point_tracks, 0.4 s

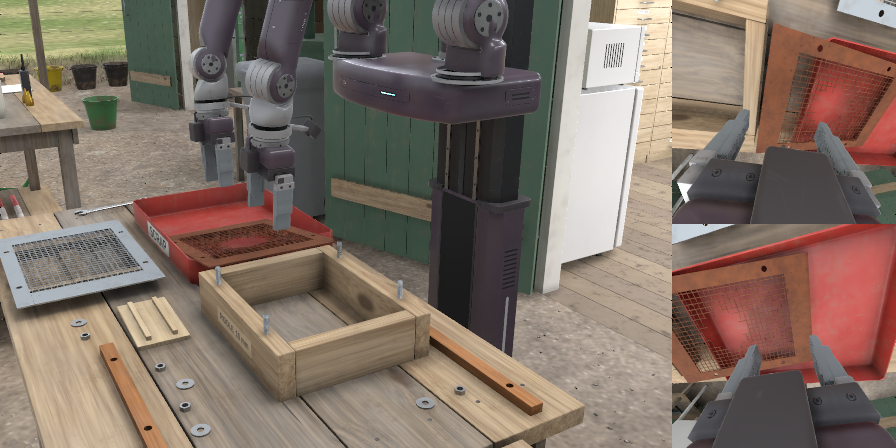R -236 -93 1427, 6 97 25, -49 -19 85, 70. L -116 -23 1215, -6 91 42, -49 -39 78, 94. Base. Camera 532, 0 -94 -34
0: (211.8, 116.7, 1.397)
1: (225.9, 179.7, 1.388)
2: (210.0, 173.8, 1.465)
10: (268.9, 142.5, 1.165)
11: (254.0, 197.3, 1.259)
12: (281.9, 222.4, 1.171)
base: (0.000, 0.000, 0.000)

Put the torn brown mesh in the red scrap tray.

0: (211.8, 143.3, 1.427)
1: (219.4, 202.9, 1.447)
2: (212.7, 198.3, 1.480)
10: (258.9, 150.5, 1.207)
11: (245.2, 201.5, 1.304)
12: (270.8, 227.5, 1.216)
